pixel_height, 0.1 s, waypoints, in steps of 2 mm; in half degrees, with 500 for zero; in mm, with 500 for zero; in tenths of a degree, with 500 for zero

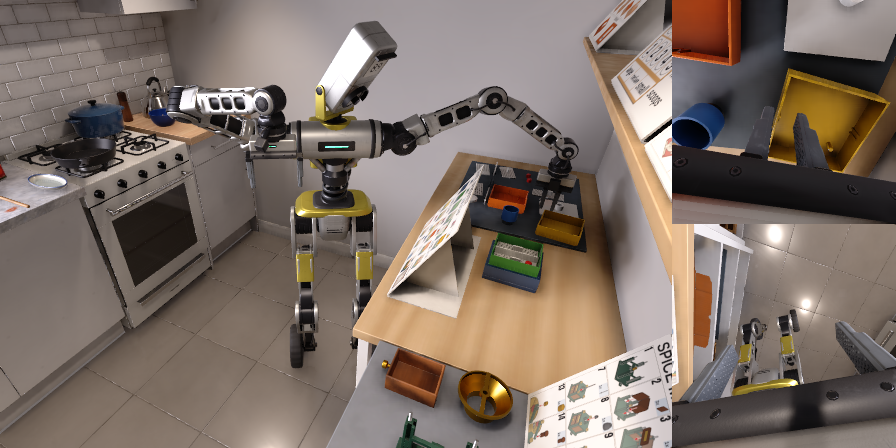R -152 448 913, 0 100 0, -100 0 -7, 110. L 740 667 1183, 0 100 0, 85 0 -52, 24. Base. Camera 1632, 0 53 85, 100 0 0

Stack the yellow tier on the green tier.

R276181592 L546205482
